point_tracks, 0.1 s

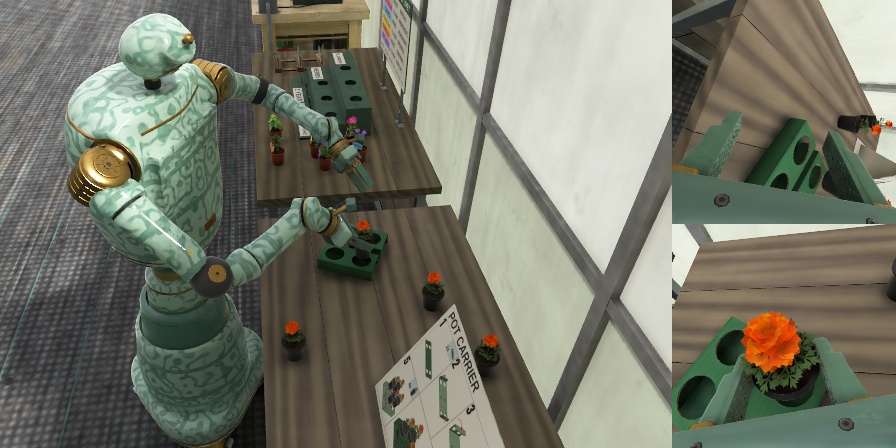R 74 42 1535, 70 33 63, 37 59 -72, 54. L 89 -116 1738, 58 82 0, 21 -15 -97, 74. Base. Camera 1919, 1 -77 -63
0: (330.9, 224.2, 1.459)
1: (357.0, 230.5, 1.562)
2: (368.2, 247.3, 1.509)
10: (341.6, 152.6, 1.739)
11: (368.6, 181.3, 1.693)
12: (360.6, 188.1, 1.784)
base: (0.000, 0.000, 0.000)

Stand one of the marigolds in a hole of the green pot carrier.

0: (330.5, 223.4, 1.462)
1: (356.7, 229.8, 1.564)
2: (367.6, 245.9, 1.513)
10: (341.6, 152.6, 1.738)
11: (368.6, 181.4, 1.692)
12: (360.6, 188.2, 1.783)
